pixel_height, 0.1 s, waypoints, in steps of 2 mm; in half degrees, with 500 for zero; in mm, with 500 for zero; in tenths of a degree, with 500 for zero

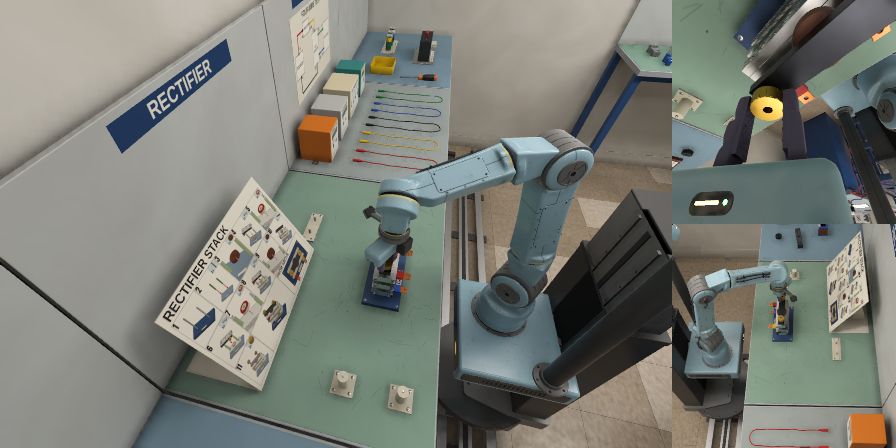R 114 651 499, 0 100 0, 70 0 71, 28. Base. Camera 1684, -2 73 69, 100 3 0

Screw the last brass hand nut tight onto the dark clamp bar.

R391260516500569500472 B500500500
